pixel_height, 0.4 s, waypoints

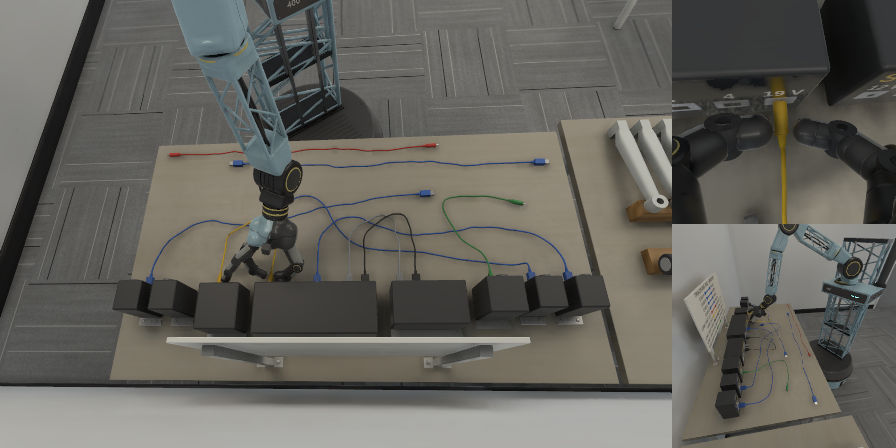R -234 933 241, -20 74 -65, -98 -12 16, 15, tips 0 -21 158, 30 103 172, 0 17 161, -30 103 173. Base. Camera 976, -7 92 38, 100 7 0

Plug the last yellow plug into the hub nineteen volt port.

R269276043500499501502t500499500i500521486m500501500r500520485 B500500500
